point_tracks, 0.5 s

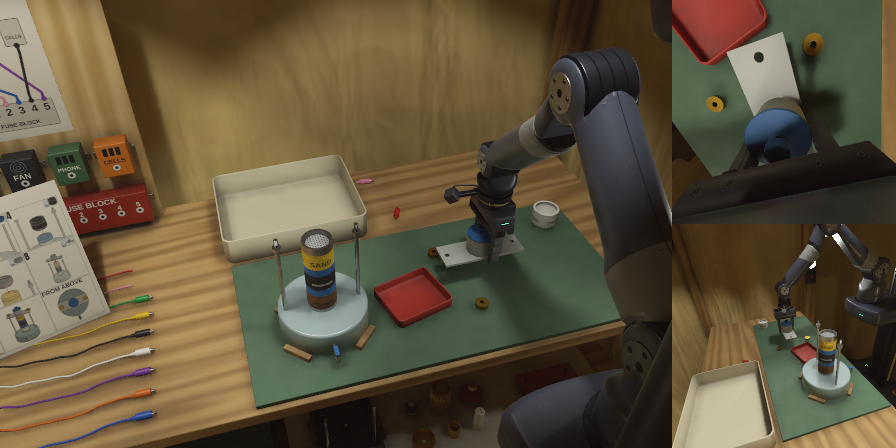R 320 47 1302, 4 77 64, -25 -61 75, 59. Base. Camera 1761, -5 -77 -64
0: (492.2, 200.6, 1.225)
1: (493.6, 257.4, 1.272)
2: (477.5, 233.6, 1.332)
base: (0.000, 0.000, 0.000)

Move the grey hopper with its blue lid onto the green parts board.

0: (502.6, 212.0, 1.246)
1: (502.7, 266.0, 1.297)
2: (488.3, 244.8, 1.350)
